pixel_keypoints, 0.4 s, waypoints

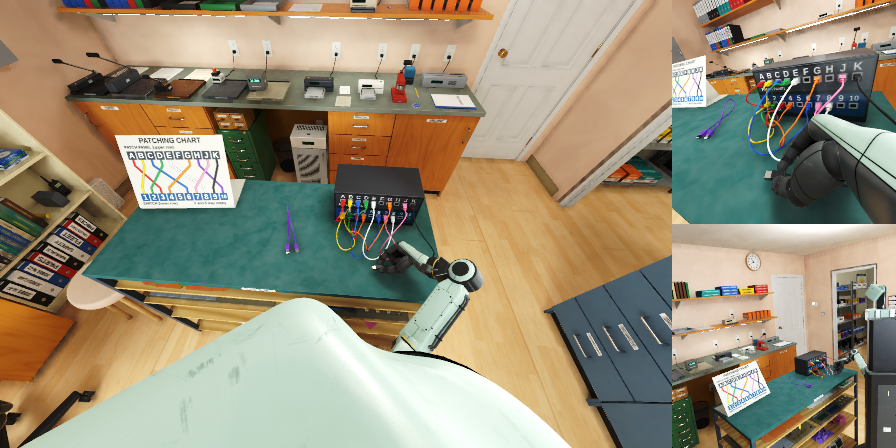R 161 144 781, -70 48 52, -4 -77 64, 2, tips 19 41 148, 22 70 150, 8 53 78, -14 51 70. Base. Head 59 52. Camera 1606, 0 -62 -79

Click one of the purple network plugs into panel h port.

R580541472547558493548554484t501507499i501494498m500500500r500500500
